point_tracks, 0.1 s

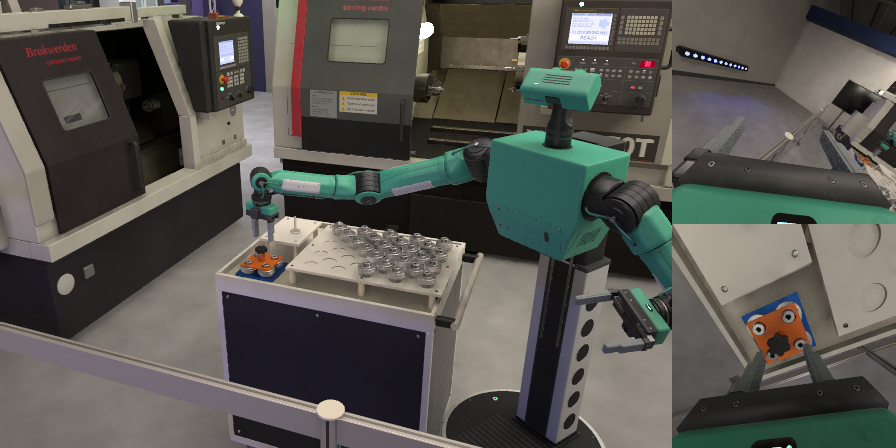R -254 41 2036, 0 92 39, 83 22 -51, 56. L 510 195 1148, -99 12 -10, -15 -65 75, 110. Base. Camera 973, 0 -92 -39
0: (260.9, 202.6, 1.989)
1: (254.3, 232.2, 2.055)
2: (270.9, 237.2, 2.017)
10: (650.6, 314.0, 1.159)
11: (578.3, 297.6, 1.196)
12: (610.2, 348.9, 1.099)
base: (0.000, 0.000, 0.000)

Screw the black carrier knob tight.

0: (268.1, 193.5, 1.974)
1: (261.3, 223.6, 2.040)
2: (278.2, 228.4, 2.001)
10: (650.6, 314.0, 1.159)
11: (578.4, 297.6, 1.196)
12: (610.2, 348.8, 1.099)
